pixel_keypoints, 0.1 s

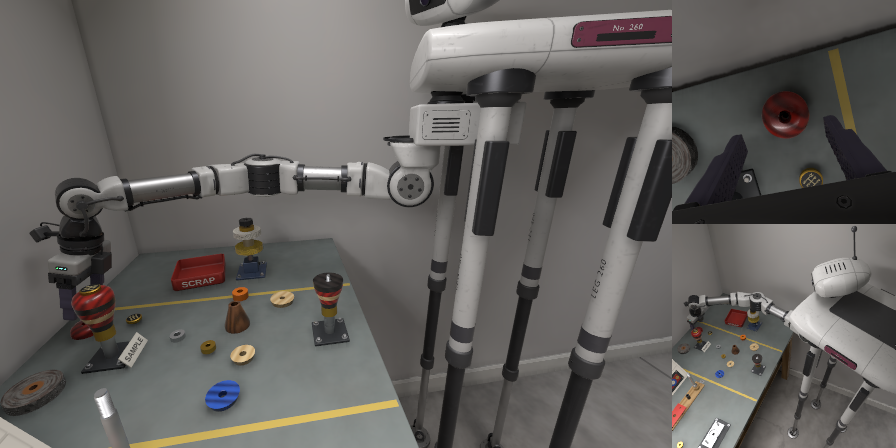R -521 161 623, -21 93 30, -13 -33 94, 73. Base. Camera 421, -2 -94 -33

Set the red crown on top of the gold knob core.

R247538500 B500500500
